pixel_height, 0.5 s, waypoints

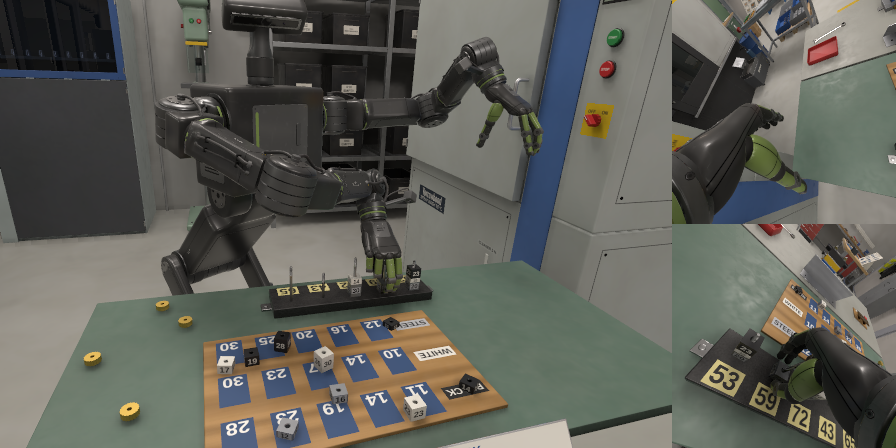R 124 434 825, 0 100 0, 27 0 -96, 35, tips 15 22 124, 24 71 125, 6 72 125, -10 41 65, -21 39 59. L 392 144 950, 0 100 0, -72 0 70, 96, tips 15 12 123, 21 -106 124, 4 -106 125, -13 -107 122, -28 -104 102. Base. Camera 480, 1 34 94, 100 -3 0

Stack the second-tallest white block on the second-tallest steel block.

R385270072t500500500i500500500m500501500r500500501l500500500 L504145336 B500500500
